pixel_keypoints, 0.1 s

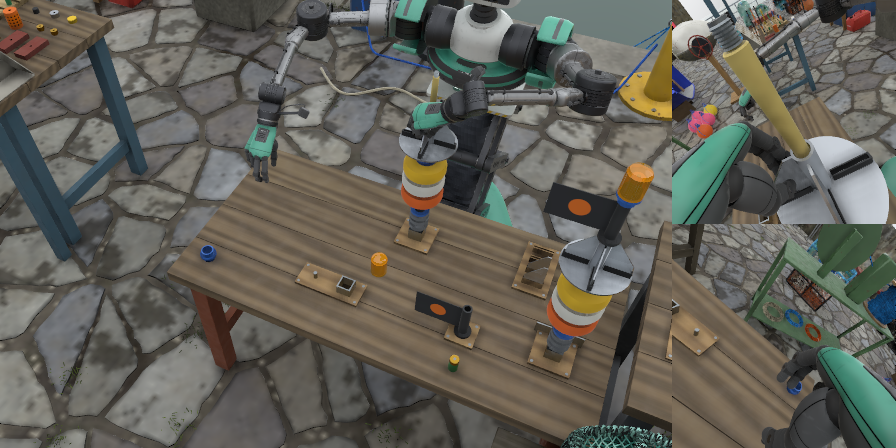R -195 -155 1822, 2 66 75, -36 71 -61, 54, tips 15 12 125, 24 81 125, 6 82 126, -10 40 66, -22 39 59. L 231 -233 1610, 5 48 88, 92 31 -22, 4, tips 14 -39 124, 23 -58 124, 6 -58 125, -10 -43 56, -22 -42 50. Base. Camera 1523, -2 -65 -76

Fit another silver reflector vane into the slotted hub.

R428372500438405501426432498t500500500i500500500m500500500r500500499l501500499 L592318500594365499583360500t500505500i500497500m500498500r500502502l500501502 B500500500
